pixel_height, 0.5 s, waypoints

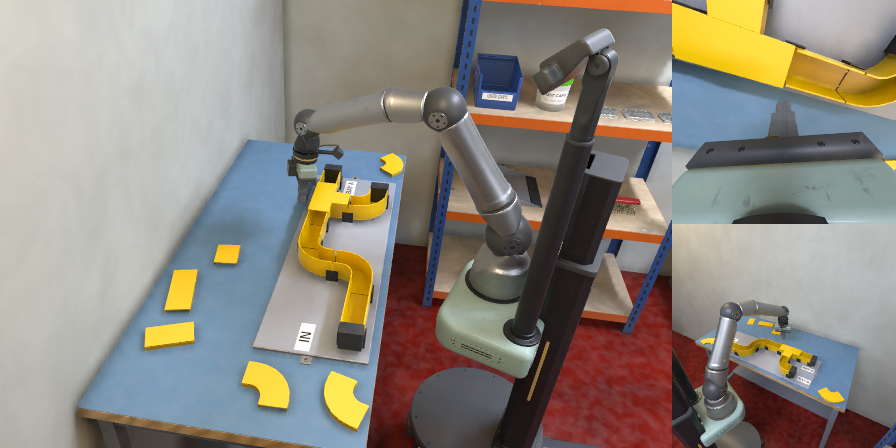R -70 868 1357, -8 100 0, 21 1 -98, 0. Base. Camera 980, 2 58 82, 100 -3 0

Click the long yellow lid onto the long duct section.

R261216111507440514500 B500500500
